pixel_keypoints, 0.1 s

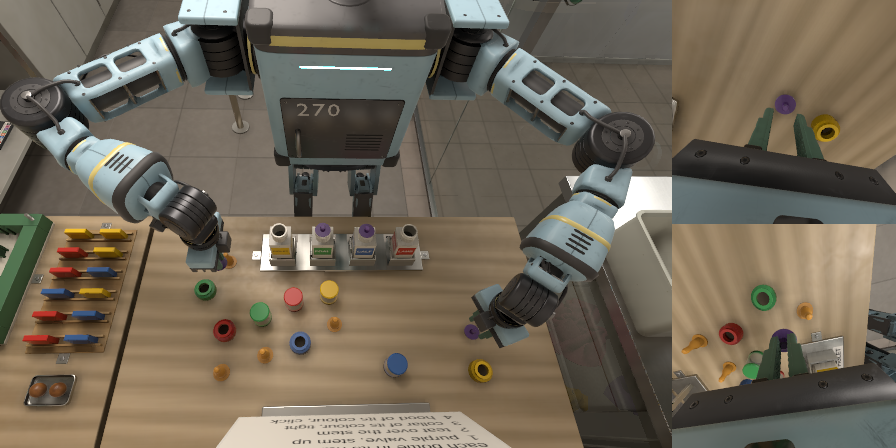R -261 81 788, -5 48 87, -2 -88 48, 11. L 324 230 804, -4 47 88, 35 83 -43, 30. Base. Camera 863, 4 -48 -88

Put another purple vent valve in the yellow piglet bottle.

R385495484397542488398527484 L665631505648668504636636504
